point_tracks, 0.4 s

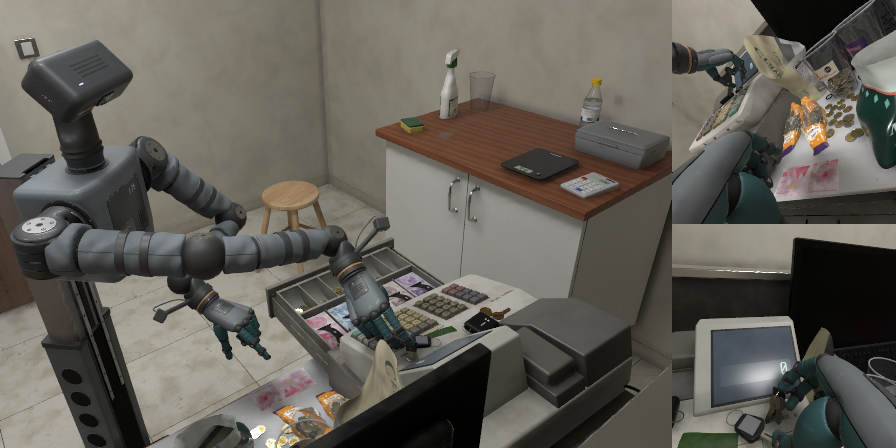R 124 203 1024, 62 74 26, 1 32 -95, 36, tips 7 23 123, 23 82 126, 2 66 127, -10 41 66, -22 39 60. L -197 290 1214, 37 88 30, -80 14 58, 72, tips 15 12 123, 15 -105 124, 6 -43 75, -10 -40 66, -21 -39 59. Camera 922, -4 -87 -50
0: (362.8, 285.9, 0.993)
1: (399.8, 324.4, 1.050)
2: (403.5, 339.6, 0.998)
3: (0.007, 0.023, 0.123)
4: (0.023, 0.082, 0.126)
5: (0.002, 0.066, 0.127)
6: (-0.010, 0.041, 0.066)
7: (-0.022, 0.039, 0.060)
10: (222.7, 308.9, 1.177)
11: (231.7, 353.9, 1.241)
12: (261.0, 354.0, 1.187)
13: (0.015, 0.012, 0.123)
14: (0.015, -0.105, 0.124)
15: (0.006, -0.043, 0.075)
16: (-0.010, -0.040, 0.066)
17: (-0.021, -0.039, 0.059)

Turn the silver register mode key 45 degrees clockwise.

0: (364.4, 284.2, 1.000)
1: (401.5, 322.6, 1.054)
2: (405.0, 333.7, 1.016)
3: (0.006, 0.023, 0.123)
4: (0.022, 0.068, 0.125)
5: (0.005, 0.053, 0.122)
7: (-0.021, 0.039, 0.060)
10: (223.0, 308.7, 1.178)
11: (231.9, 353.8, 1.241)
12: (261.3, 353.9, 1.188)
14: (0.015, -0.106, 0.124)
15: (0.006, -0.043, 0.074)
17: (-0.021, -0.039, 0.060)
